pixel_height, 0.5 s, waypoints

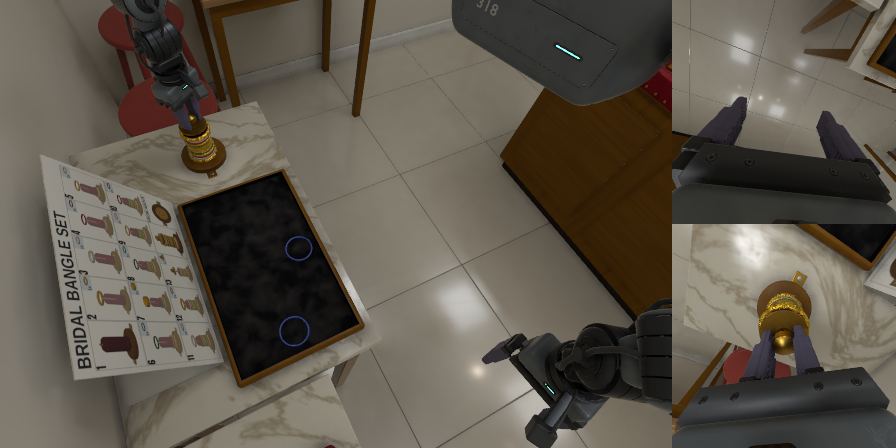R -315 690 665, 1 100 0, -45 0 -89, 27. L 303 601 68, -5 100 1, -59 -3 81, 94. Base. Camera 829, 4 87 49, 100 -5 0

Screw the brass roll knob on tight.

R189118138500499500515 L517384229 B500500500
